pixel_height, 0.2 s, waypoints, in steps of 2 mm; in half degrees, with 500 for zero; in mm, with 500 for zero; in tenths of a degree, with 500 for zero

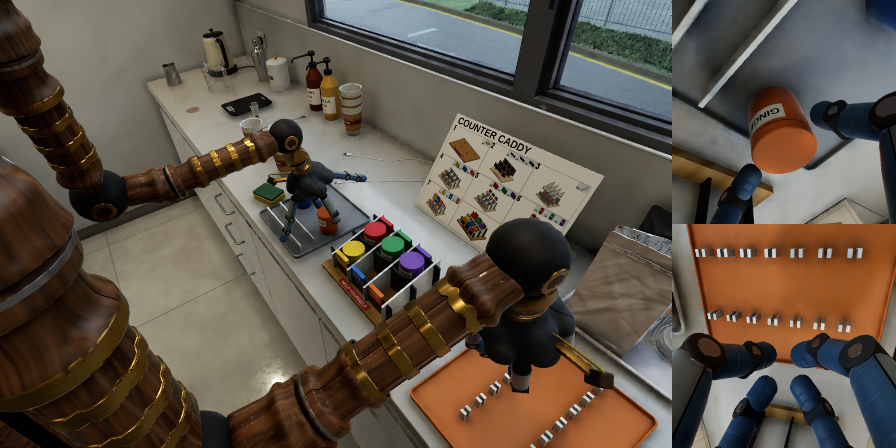R 232 585 334, 20 97 15, -96 16 23, 25, tips 0 -23 179, 22 0 178, 0 22 178, -23 0 178. L -94 705 880, 23 96 15, -53 0 85, 68, tips 0 44 179, 144 0 160, 0 -44 179, -146 0 158. Base. Camera 1641, -6 65 76, 100 9 0

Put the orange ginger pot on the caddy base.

R513353528500500500499t500500500i500500500m500501500r500500500 L325210469500500500501t500500500i503500497m500501500r500500500 B500500500
